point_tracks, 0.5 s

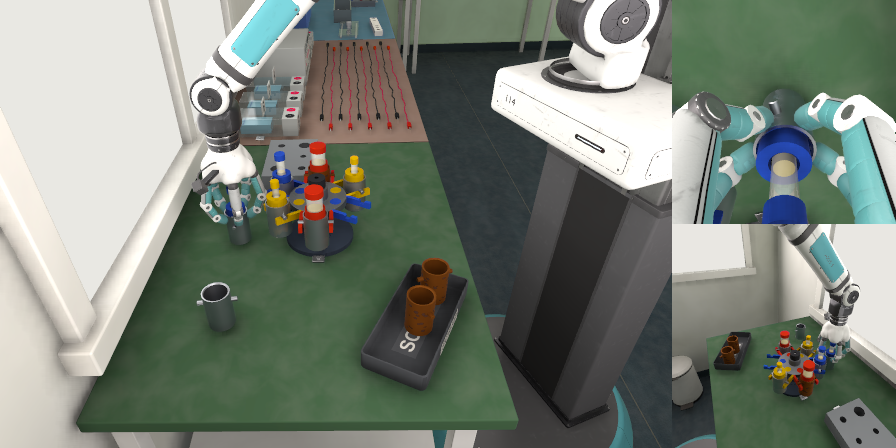R -201 -23 970, 3 81 59, -31 -56 77, 38, tips 0 -26 145, 26 -9 146, 16 23 146, -16 22 145, -26 -7 146. Base. Camera 615, -3 -81 -59
0: (225.6, 158.5, 0.899)
1: (237.5, 219.3, 0.947)
2: (233.0, 203.7, 0.992)
3: (0.000, -0.026, 0.145)
4: (0.026, -0.009, 0.146)
5: (0.016, 0.023, 0.146)
6: (-0.016, 0.022, 0.145)
7: (-0.026, -0.007, 0.146)
base: (0.000, 0.000, 0.000)

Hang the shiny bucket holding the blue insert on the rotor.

0: (219.3, 118.3, 0.850)
1: (231.3, 182.6, 0.905)
2: (228.6, 171.6, 0.938)
3: (0.000, 0.001, 0.128)
4: (-0.013, 0.005, 0.117)
5: (-0.007, -0.011, 0.117)
6: (0.007, -0.010, 0.117)
7: (0.013, 0.003, 0.118)
